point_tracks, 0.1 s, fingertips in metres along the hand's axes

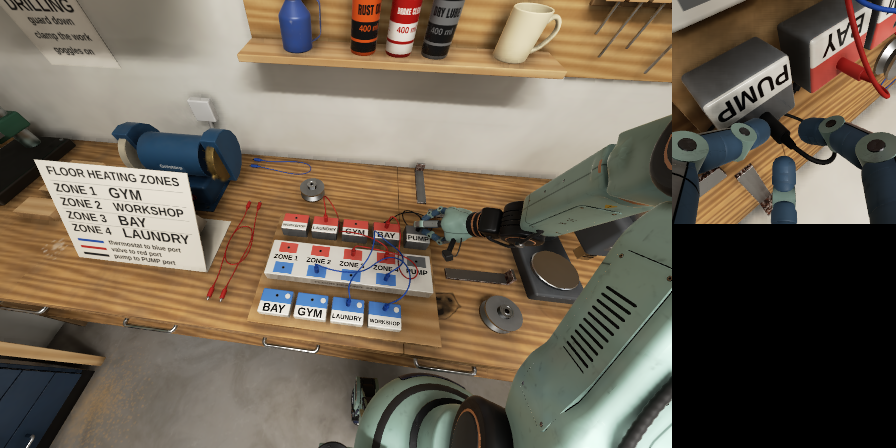R 257 3 699, -47 1 88, -40 -89 -20, 25, tips 0 -20 147, 18 10 147, -18 10 147. Base. Camera 675, 0 -58 -82
0: (460.9, 223.7, 0.593)
1: (425.1, 230.9, 0.703)
2: (420.1, 217.3, 0.694)
3 thumb: (0.000, -0.020, 0.147)
4 index: (0.018, 0.010, 0.147)
5 middle: (-0.018, 0.010, 0.147)
base: (0.000, 0.000, 0.000)

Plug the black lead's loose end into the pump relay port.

0: (462.9, 223.6, 0.587)
1: (426.5, 230.8, 0.697)
2: (421.5, 217.3, 0.689)
4 index: (0.017, 0.011, 0.147)
